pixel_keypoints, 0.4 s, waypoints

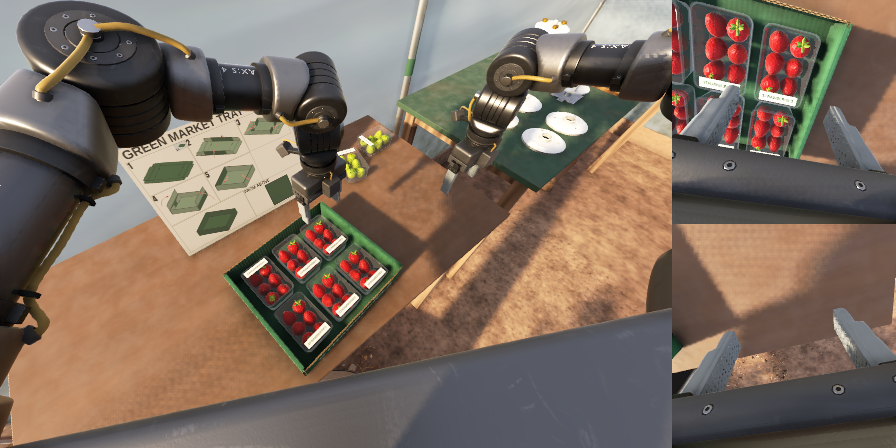R 315 -113 693, 0 58 82, 81 -47 34, 91. L -33 -40 631, 0 58 82, 71 -58 41, 83. Base. Camera 662, 0 -58 -82

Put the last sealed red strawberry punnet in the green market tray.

done
